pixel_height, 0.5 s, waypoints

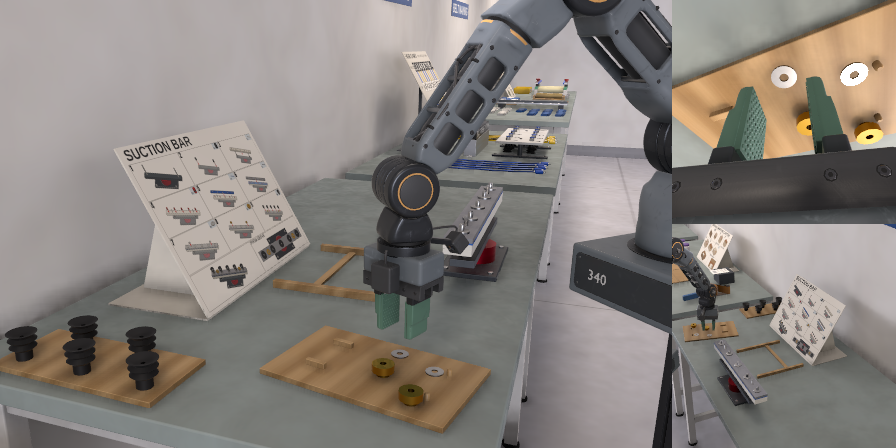R 89 359 803, 1 100 1, 73 0 -69, 36. Base. Camera 416, 0 27 96, 100 0 0

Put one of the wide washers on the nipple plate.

R399348017499500501500 B500500500
